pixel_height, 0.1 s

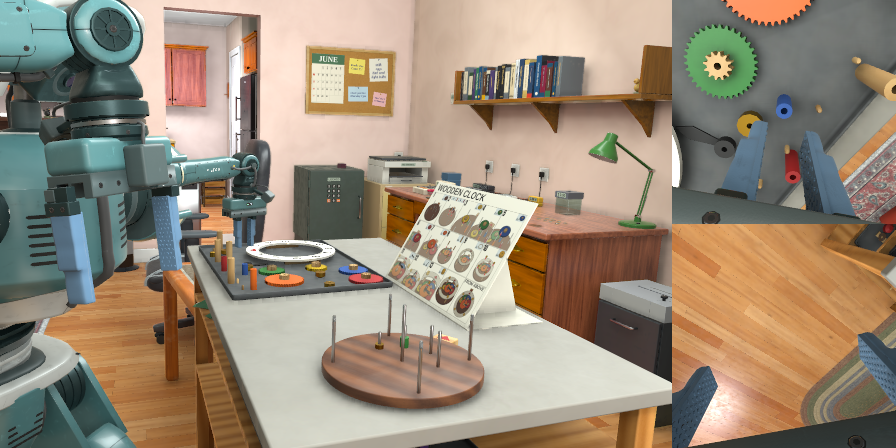R -184 142 519, 12 99 -4, 35 0 94, 110. L -237 330 1541, 0 100 0, -75 0 -66, 27. Base. Camera 424, 0 17 98, 100 -3 0

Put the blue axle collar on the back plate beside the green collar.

L244246082500500500500 B500500500
